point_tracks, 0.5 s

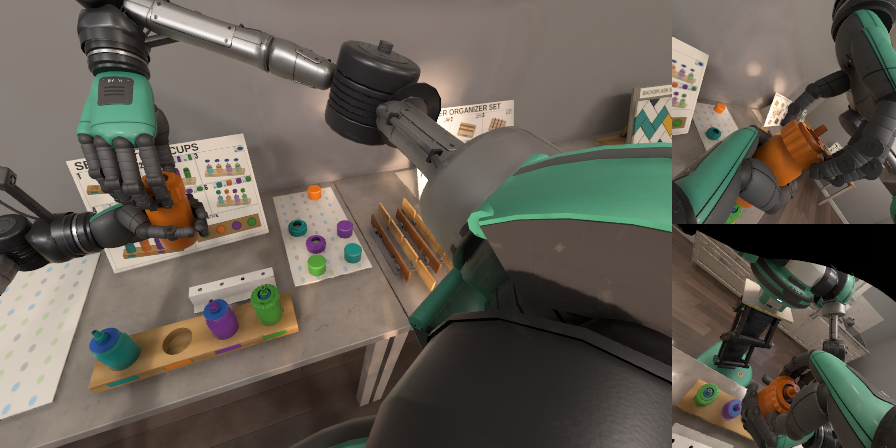R -237 -53 378, -4 75 65, 25 64 -73, 50, tips 16 15 124, 21 79 125, 4 82 125, -12 77 122, -27 79 109. L -211 -2 410, 96 25 -13, -26 63 -73, 12, tips 16 -27 122, 22 -59 124, 5 -48 122, -12 -54 121, -28 -67 108. Base. Head -44 42. Camera 612, 1 -73 -68
0: (123.4, 92.2, 0.300)
1: (169.1, 171.9, 0.404)
2: (158.7, 199.4, 0.353)
3: (0.016, 0.015, 0.124)
4: (0.021, 0.079, 0.125)
5: (0.004, 0.082, 0.125)
6: (-0.012, 0.077, 0.122)
7: (-0.027, 0.079, 0.109)
10: (125.5, 202.3, 0.425)
11: (187.5, 228.6, 0.398)
12: (201.1, 215.2, 0.421)
13: (0.016, -0.027, 0.122)
14: (0.022, -0.059, 0.124)
15: (0.005, -0.048, 0.122)
16: (-0.012, -0.054, 0.121)
17: (-0.028, -0.067, 0.108)
base: (0.000, 0.000, 0.000)
head: (-0.773, 0.741)

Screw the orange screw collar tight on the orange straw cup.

0: (122.3, 93.8, 0.297)
1: (174.1, 175.6, 0.397)
2: (151.1, 198.2, 0.355)
3: (0.015, 0.023, 0.124)
4: (0.021, 0.074, 0.125)
5: (0.004, 0.078, 0.125)
6: (-0.012, 0.074, 0.122)
7: (-0.027, 0.076, 0.109)
10: (122.6, 204.4, 0.422)
11: (191.1, 224.9, 0.404)
12: (198.7, 216.4, 0.419)
13: (0.018, -0.053, 0.115)
14: (0.021, -0.049, 0.121)
15: (0.004, -0.047, 0.121)
16: (-0.012, -0.051, 0.120)
17: (-0.026, -0.065, 0.109)
head: (-0.771, 0.741)
